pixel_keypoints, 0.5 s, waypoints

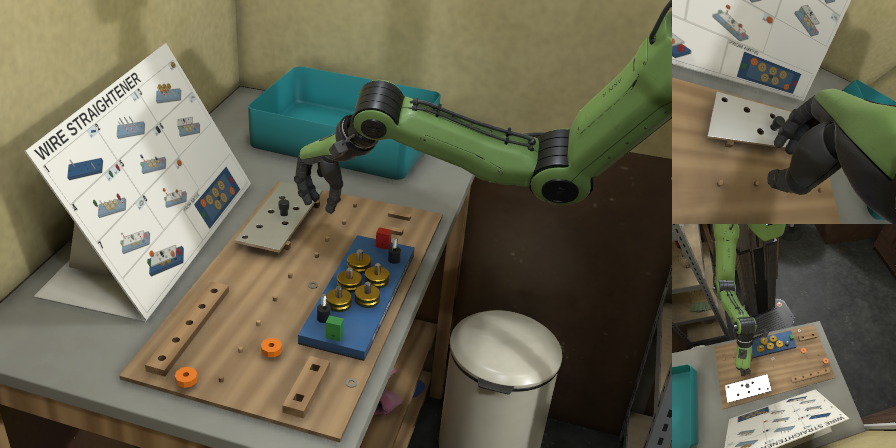R -26 -39 1363, -1 84 55, -71 -39 58, 28, tips 15 25 125, 24 68 125, 6 68 125, -10 40 66. Base. Camera 808, 2 -83 -55

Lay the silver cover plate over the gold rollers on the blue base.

R447362536459464535438446536t500500500i500500500m500500500r500500500 B500500500
